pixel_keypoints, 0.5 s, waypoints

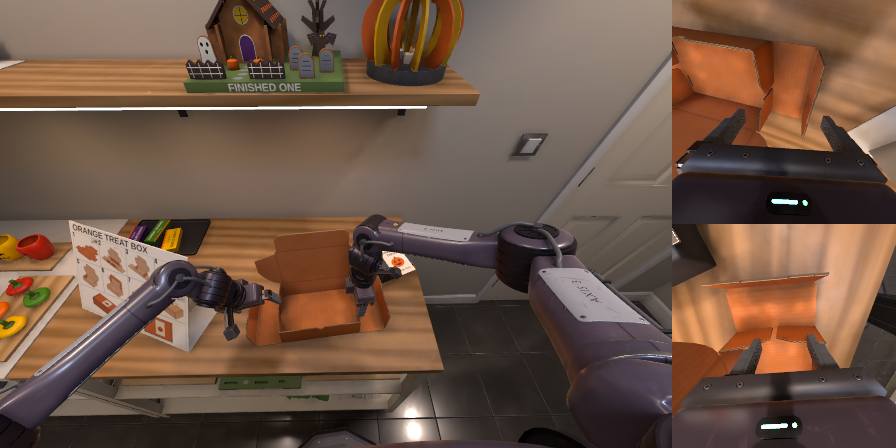R 67 232 758, -2 71 70, 14 69 -71, 65. L -224 230 722, 20 44 88, -96 26 9, 110. Base. Head -7 46. Camera 785, 0 -70 -72

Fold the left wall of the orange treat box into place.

R525582509519595512524638504 L414626588414642575454627576 B500500500
